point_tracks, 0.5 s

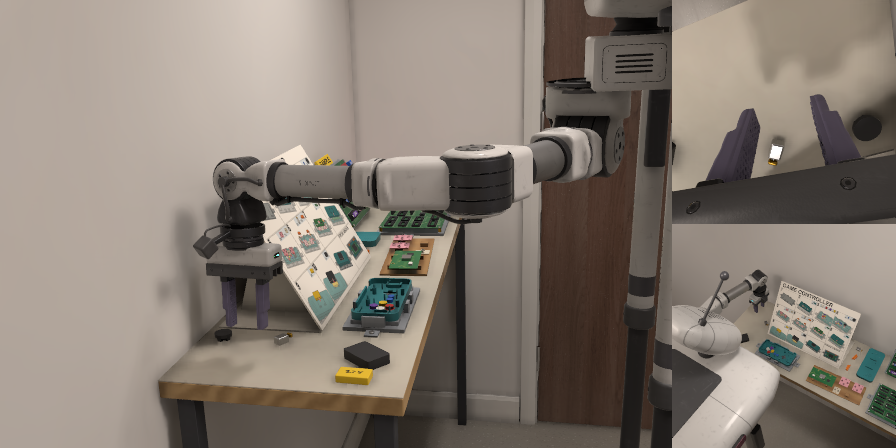R -141 151 1110, 2 99 17, -94 -4 34, 44. Base. Camera 483, -6 -97 -25
0: (242.4, 244.1, 1.090)
1: (264.1, 320.1, 1.099)
2: (228.0, 316.8, 1.121)
base: (0.000, 0.000, 0.000)

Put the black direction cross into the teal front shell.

0: (244.0, 246.5, 1.084)
1: (269.1, 313.8, 1.131)
2: (229.5, 319.8, 1.115)
